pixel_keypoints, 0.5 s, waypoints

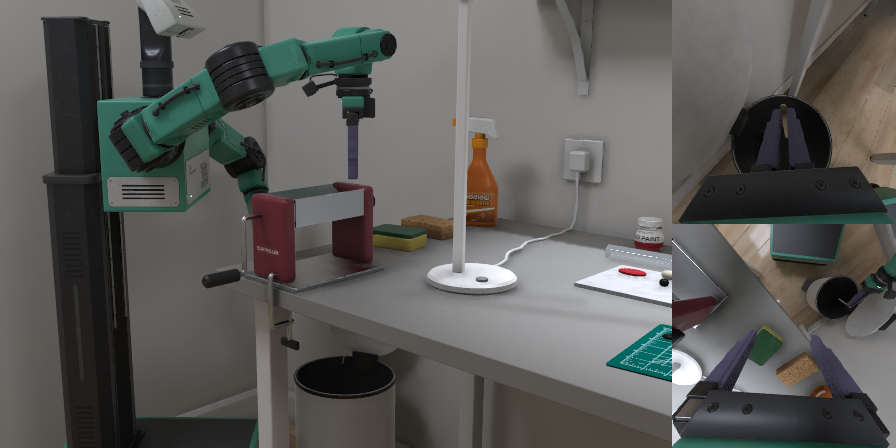R 32 -103 1465, 0 98 20, 3 -20 98, 80. L 27 235 1860, 72 69 -4, -9 4 -99, 8. Camera 1080, -1 -98 -20

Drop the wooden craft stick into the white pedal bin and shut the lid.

R516322500 L462653496499706504500701499
